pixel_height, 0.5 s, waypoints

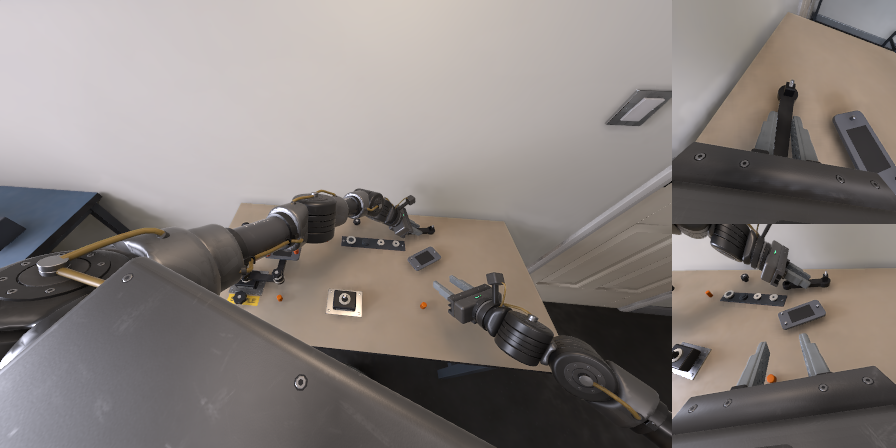R 306 594 260, -25 57 78, 95 -1 31, 43. L 308 681 514, 80 59 5, 6 0 -100, 20. Head 25 52. Camera 705, 0 78 62, 100 0 0

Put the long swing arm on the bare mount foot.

R444282111500500500500 L408236061501505500491
